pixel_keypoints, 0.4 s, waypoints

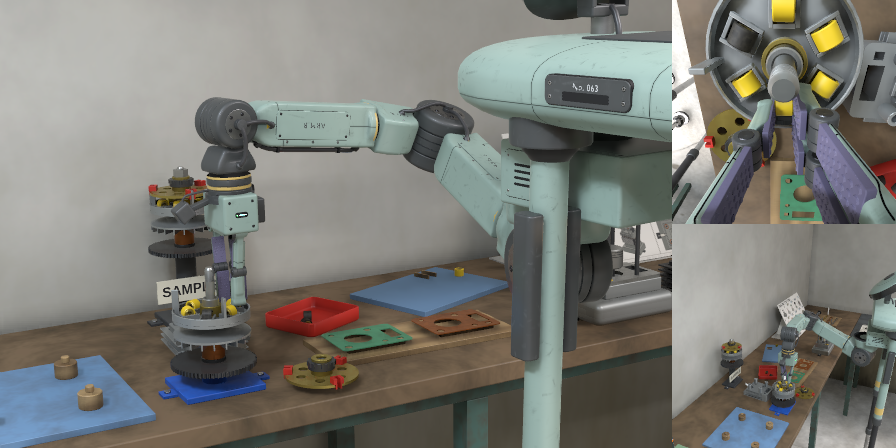R -146 98 1618, 3 98 21, -45 -17 88, 13. Base. Camera 1377, -3 -98 -21

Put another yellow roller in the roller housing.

R394476500405603496392592504 B499500500
